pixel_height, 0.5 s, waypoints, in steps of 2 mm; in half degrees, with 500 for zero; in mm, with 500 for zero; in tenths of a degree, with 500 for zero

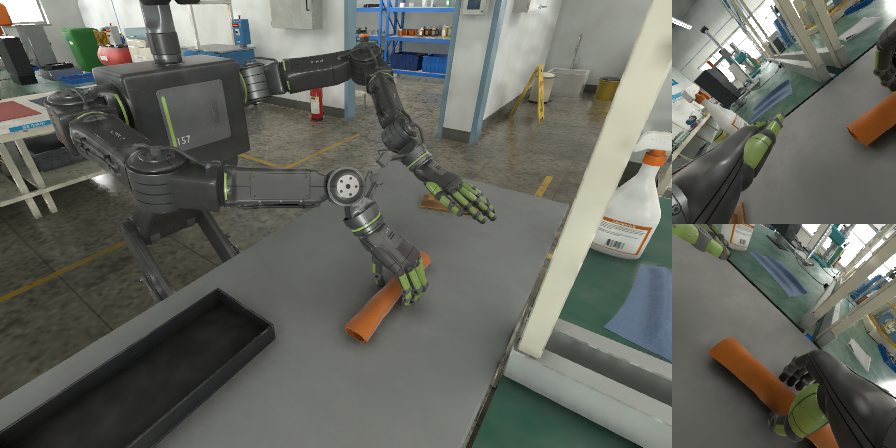R 108 466 514, 0 100 1, 88 0 -48, 46, tips 15 17 124, 21 78 125, 4 79 125, -13 79 122, -28 81 109. L 243 436 705, 16 98 -13, -76 20 62, 28, tips 56 -104 74, 26 -140 101, 4 -153 102, -18 -145 98, -40 -122 85. Base. Camera 1286, -1 53 85, 100 1 0

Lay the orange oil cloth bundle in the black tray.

R395288407500500500486t500507500i500492500m500491500r500490500l501490500 L442219425500500500501t500500500i501498497m500501500r500500500l501500500 B500500500
